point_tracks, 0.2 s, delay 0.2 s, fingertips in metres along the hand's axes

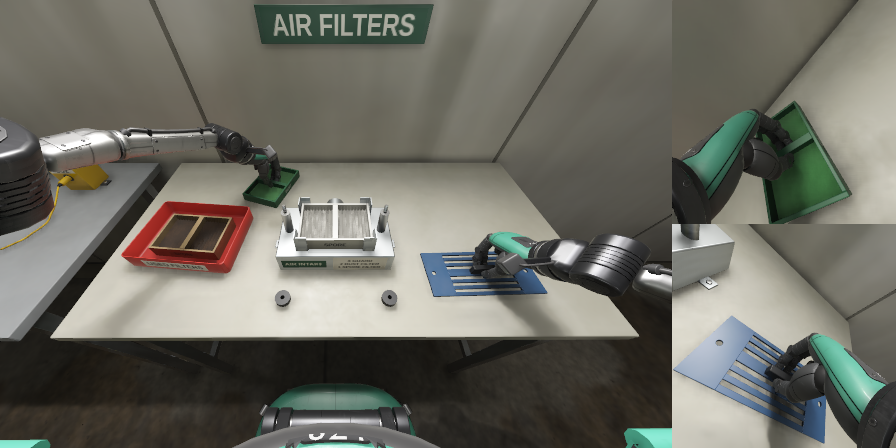R 335 99 507, 0 65 76, -3 -76 65, 10, tips 15 34 125, 24 59 126, 6 59 126, -10 40 66, -21 39 60. L -200 -132 701, 0 65 76, -32 72 -62, 8, tips 15 -36 123, 24 -59 125, 6 -59 124, -10 -40 63, -21 -40 56. Base. Head 0 41. Camera 1274, 0 -65 -76
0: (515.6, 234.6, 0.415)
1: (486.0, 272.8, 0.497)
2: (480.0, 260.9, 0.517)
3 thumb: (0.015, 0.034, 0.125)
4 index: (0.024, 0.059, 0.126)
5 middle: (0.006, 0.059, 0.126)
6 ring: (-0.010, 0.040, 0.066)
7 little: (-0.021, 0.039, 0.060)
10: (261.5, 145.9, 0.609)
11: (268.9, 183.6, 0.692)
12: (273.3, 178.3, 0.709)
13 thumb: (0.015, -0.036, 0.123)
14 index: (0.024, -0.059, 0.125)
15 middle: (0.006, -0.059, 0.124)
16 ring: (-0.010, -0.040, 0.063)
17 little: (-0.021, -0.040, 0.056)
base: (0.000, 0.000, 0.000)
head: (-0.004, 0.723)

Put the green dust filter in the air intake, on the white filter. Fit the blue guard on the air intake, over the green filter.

0: (515.6, 234.7, 0.415)
1: (485.0, 270.8, 0.501)
2: (481.0, 263.0, 0.513)
3 thumb: (0.016, 0.046, 0.120)
4 index: (0.023, 0.053, 0.123)
5 middle: (0.005, 0.054, 0.122)
6 ring: (-0.009, 0.040, 0.062)
7 little: (-0.020, 0.039, 0.055)
10: (260.4, 141.3, 0.597)
11: (268.6, 179.5, 0.682)
12: (272.0, 175.6, 0.694)
13 thumb: (0.016, -0.047, 0.120)
14 index: (0.023, -0.054, 0.123)
15 middle: (0.006, -0.055, 0.122)
16 ring: (-0.010, -0.040, 0.060)
17 little: (-0.021, -0.040, 0.054)
